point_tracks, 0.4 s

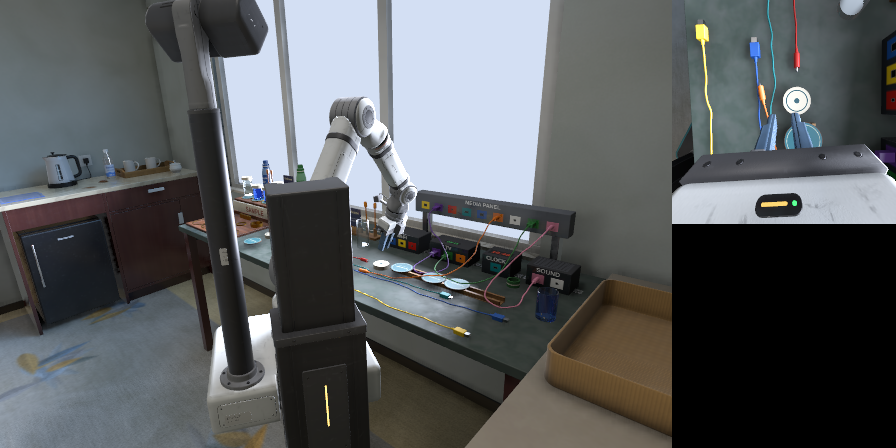R 168 76 1441, -22 82 52, 68 -26 69, 21. Base. Camera 615, -6 -95 -30
0: (392.9, 216.2, 1.378)
1: (379.3, 246.4, 1.426)
2: (386.3, 242.9, 1.455)
base: (0.000, 0.000, 0.000)

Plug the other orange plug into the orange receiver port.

0: (378.1, 224.2, 1.394)
1: (364.8, 255.1, 1.432)
2: (369.6, 251.0, 1.466)
